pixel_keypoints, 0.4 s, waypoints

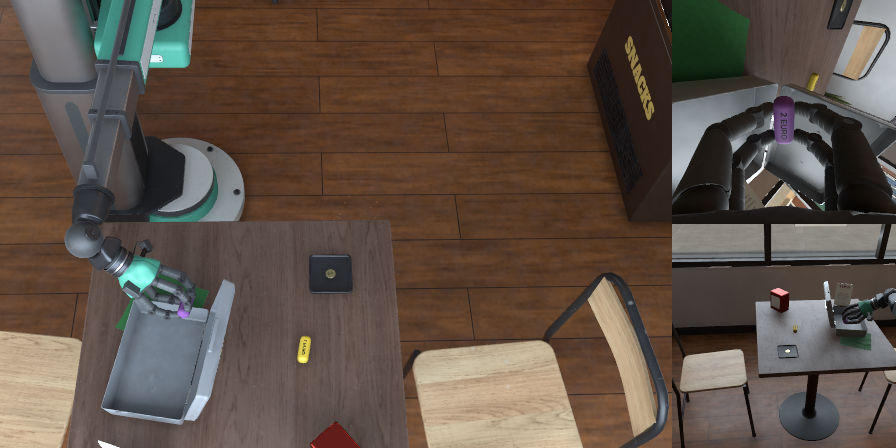R -321 168 1643, 71 56 43, 70 -49 -52, 17, tips 18 -16 146, 18 17 146, -18 17 146, -18 -17 145. Camera 1612, 4 -52 -85

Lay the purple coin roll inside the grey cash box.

R303614500334657515343655521t500524488i500464479m500466480r500533482
